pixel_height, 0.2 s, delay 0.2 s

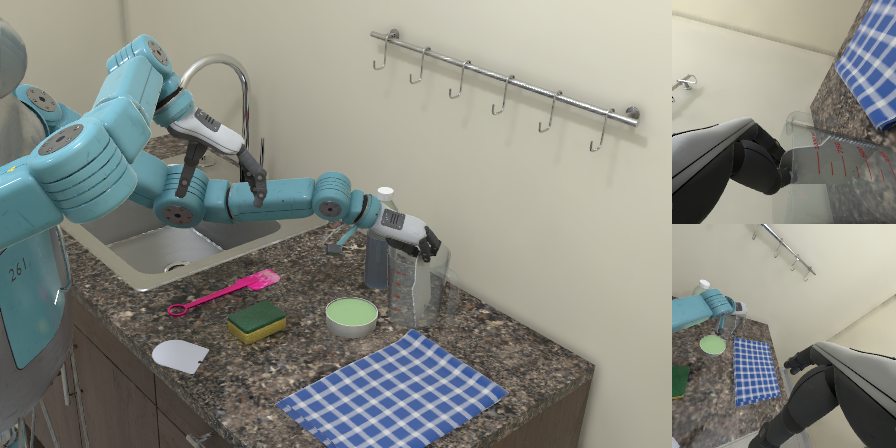R -152 575 1168, 0 100 0, 100 0 -7, 96, tips 15 -12 123, 21 106 124, 4 106 125. L 198 817 1425, 48 77 42, -85 29 45, 0, tips 15 -39 124, 20 -52 126, 7 -53 125. Camera 950, 2 47 88, 100 -4 0

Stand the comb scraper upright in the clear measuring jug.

R219192375 L423254133500500500507t501506500i500492500m501494500
